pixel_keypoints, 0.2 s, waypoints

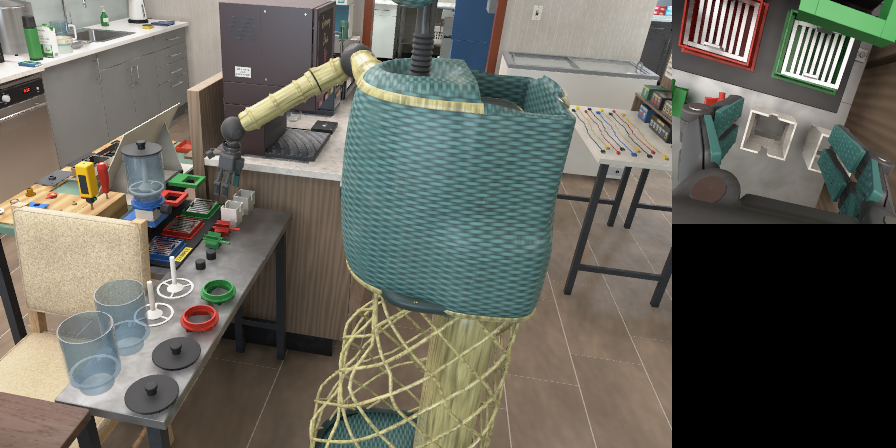R -399 -129 1975, -20 85 49, 21 -45 87, 92. Base. Camera 952, 4 -88 -46

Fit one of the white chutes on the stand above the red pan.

R394402495388458494400440494 B500500500
